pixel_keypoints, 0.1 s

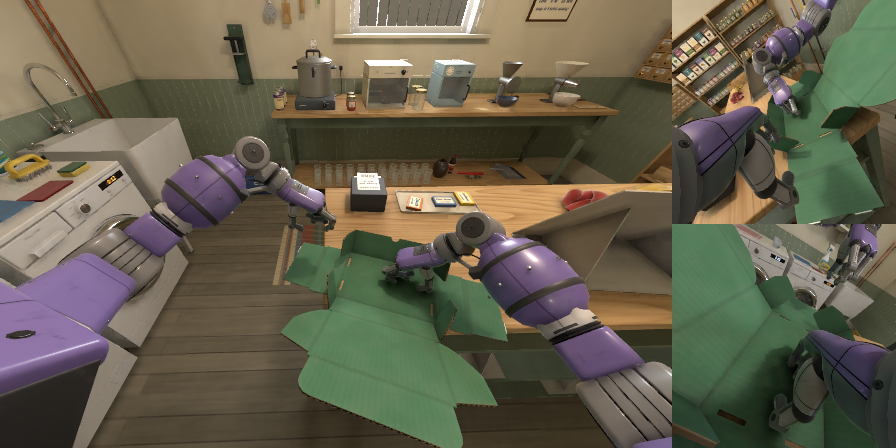R 175 160 568, -3 82 57, -94 -21 26, 30, tips 16 16 107, 16 78 107, 6 43 74, -10 40 66. L -56 18 563, 12 76 64, -99 0 17, 32, tips 16 -15 108, 15 -80 111, 6 -44 74, -10 -40 66. Base. Head 20 42. Camera 1379, 0 -74 -67

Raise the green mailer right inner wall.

R578544512579601508556591511t496500500i499504502m500500500r500500500 L449459561461516548476514538t500496500i501506498m500500498r500500498 B500500500 E500500
